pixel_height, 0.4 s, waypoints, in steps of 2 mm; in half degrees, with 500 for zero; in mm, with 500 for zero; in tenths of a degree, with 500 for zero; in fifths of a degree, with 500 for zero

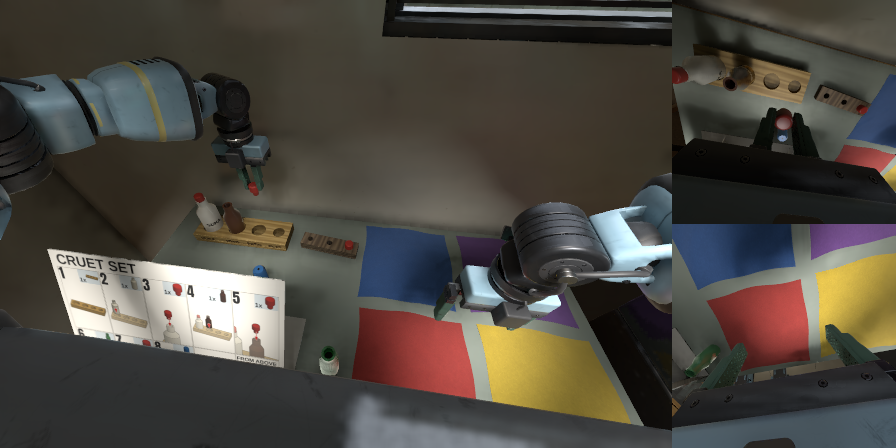R 241 424 165, 0 100 0, 99 0 -14, 110. L -207 390 487, 1 100 -1, 99 -1 -14, 23. Base. Head 8 48. Camera 1407, 0 74 67, 100 0 0

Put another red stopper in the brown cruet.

R474316492 L215178509501500500478 B500500500
